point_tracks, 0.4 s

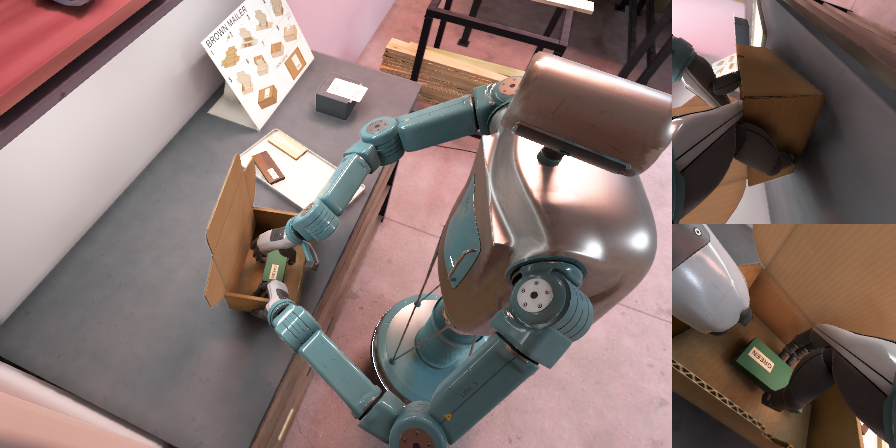R -151 89 1049, -4 51 86, -99 -15 4, 55, tips 15 10 124, 22 80 125, 4 81 126. L -186 193 984, -69 36 62, -9 82 -57, 4, tips 15 -33 124, 22 -51 125, 5 -52 125. Base. Camera 957, 5 -55 -83
0: (270.6, 235.2, 0.946)
1: (289.6, 260.5, 1.048)
2: (260.3, 256.1, 1.051)
3: (0.015, 0.010, 0.124)
4: (0.022, 0.080, 0.125)
5: (0.004, 0.081, 0.126)
10: (287.5, 291.7, 0.910)
11: (254.8, 309.7, 0.978)
12: (256.8, 300.3, 0.991)
13: (0.015, -0.033, 0.124)
14: (0.022, -0.051, 0.125)
15: (0.005, -0.052, 0.125)
base: (0.000, 0.000, 0.000)

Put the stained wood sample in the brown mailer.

0: (270.7, 225.9, 0.925)
1: (291.0, 252.1, 1.028)
2: (258.9, 248.7, 1.028)
3: (0.015, 0.009, 0.124)
4: (0.022, 0.083, 0.125)
5: (0.004, 0.084, 0.126)
10: (287.6, 291.9, 0.910)
11: (254.9, 309.0, 0.979)
12: (256.6, 301.2, 0.991)
13: (0.018, -0.060, 0.113)
14: (0.019, -0.033, 0.116)
15: (0.004, -0.047, 0.122)
